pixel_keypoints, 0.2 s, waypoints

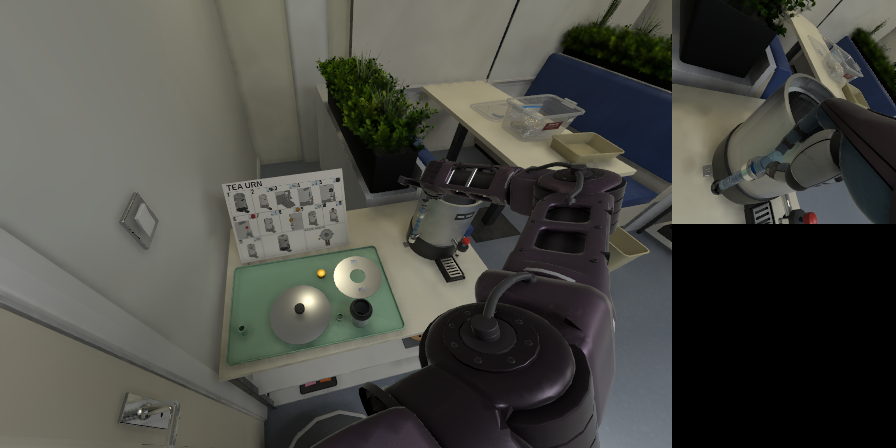R 275 -64 774, 3 65 76, 51 -67 55, 3, tips 14 29 104, 13 51 105, 6 38 53, -9 36 47, -18 35 43. Base. Head -37 48. Camera 810, 0 -67 -74

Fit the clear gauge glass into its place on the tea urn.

R597429519586476520587471513t501509497i501492498m500500500r500500500l500500500 B500500500 E501500
